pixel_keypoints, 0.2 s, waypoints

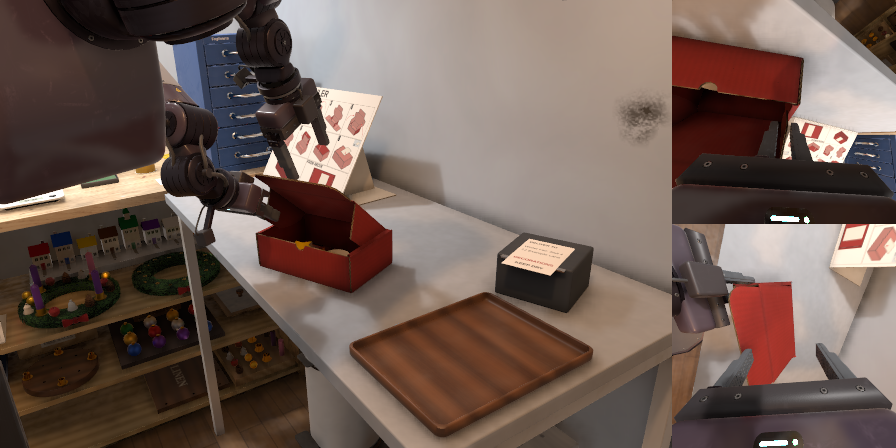R -50 -120 909, 27 72 64, 51 -67 54, 90. L -130 -19 998, 50 28 82, -83 -11 55, 17. Base. Camera 441, -5 -93 -36

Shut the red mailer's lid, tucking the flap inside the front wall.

R448307500452427498488368501 L381446479418476481432479481 B500500500
